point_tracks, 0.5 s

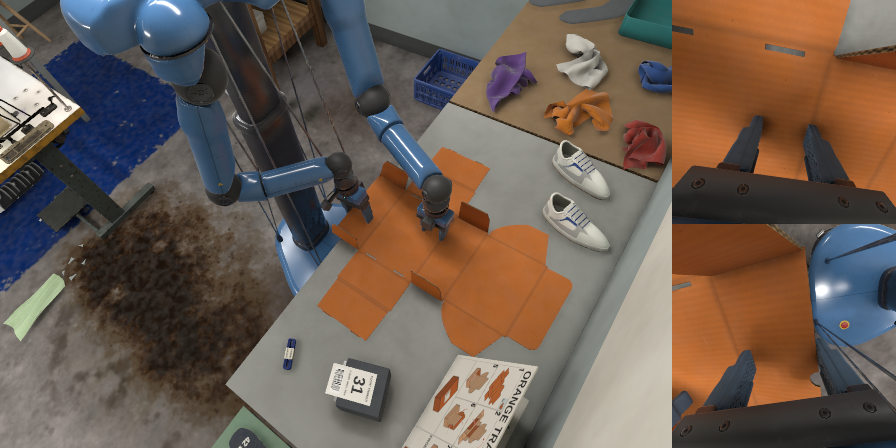R 74 -33 1397, 30 58 76, -73 -37 57, 71. L 297 21 1335, 16 50 85, 77 47 -42, 49. Base. Camera 2030, -15 -50 -85
0: (347.9, 188.2, 1.306)
1: (369.4, 217.7, 1.372)
2: (347.4, 207.4, 1.423)
10: (434.5, 209.1, 1.233)
11: (443.1, 235.4, 1.321)
12: (423.2, 224.4, 1.350)
base: (0.000, 0.000, 0.000)

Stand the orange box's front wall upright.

0: (354.0, 180.8, 1.245)
1: (376.2, 212.0, 1.310)
2: (353.3, 201.6, 1.361)
10: (434.0, 209.5, 1.237)
11: (442.7, 235.6, 1.325)
12: (422.8, 224.6, 1.354)
